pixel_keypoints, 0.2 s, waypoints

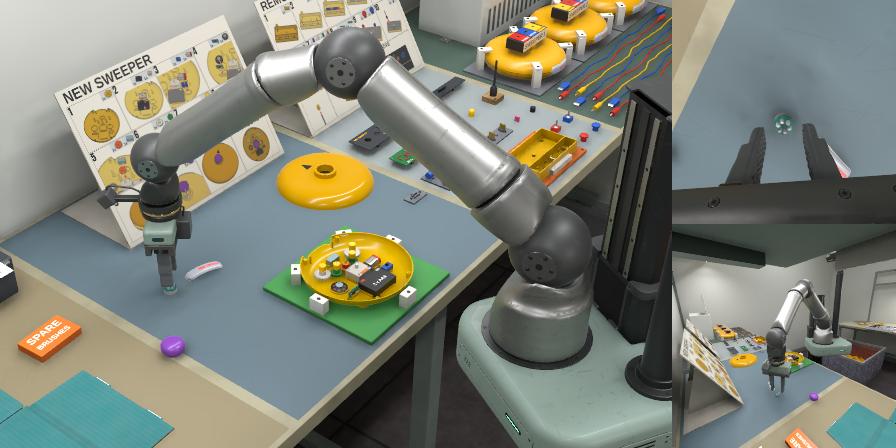R -280 79 1742, 0 82 58, -1 -58 82, 34. Base. Camera 1112, 0 -82 -58

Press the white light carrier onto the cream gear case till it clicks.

R327495507332597506336568506 B500500500
